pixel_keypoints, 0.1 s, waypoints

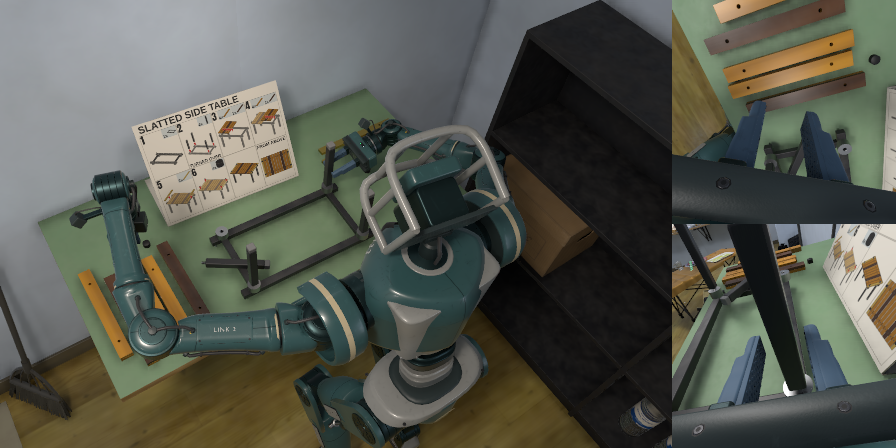R -12 -160 1704, -84 51 -17, -53 -71 47, 36. L -452 52 1334, -6 59 81, -7 -81 58, 33. Base. Camera 1416, 7 -58 -81

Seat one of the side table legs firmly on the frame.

R537377502508418502497400502 L300483516314517515306545515 B501500500
